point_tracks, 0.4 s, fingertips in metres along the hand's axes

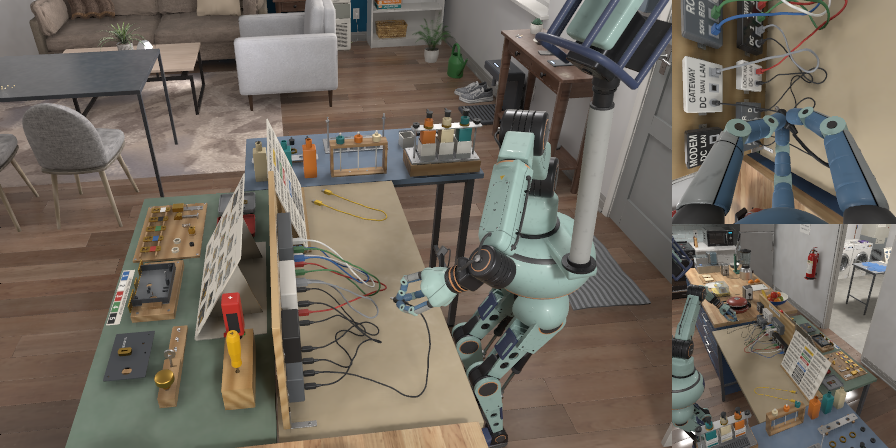R 158 176 1328, -65 35 68, 58 81 13, 5, tips 0 -6 145, 12 5 146, -12 4 147. Base. Camera 1965, -2 -82 -57
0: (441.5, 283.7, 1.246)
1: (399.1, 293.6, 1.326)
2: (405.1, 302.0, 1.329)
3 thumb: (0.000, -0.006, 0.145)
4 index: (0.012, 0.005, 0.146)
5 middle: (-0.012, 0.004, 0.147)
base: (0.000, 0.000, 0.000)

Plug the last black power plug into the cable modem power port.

0: (415.8, 292.0, 1.185)
1: (368.8, 313.5, 1.235)
2: (374.6, 319.3, 1.241)
3 thumb: (0.000, 0.000, 0.142)
4 index: (-0.001, 0.000, 0.140)
5 middle: (0.002, -0.001, 0.140)
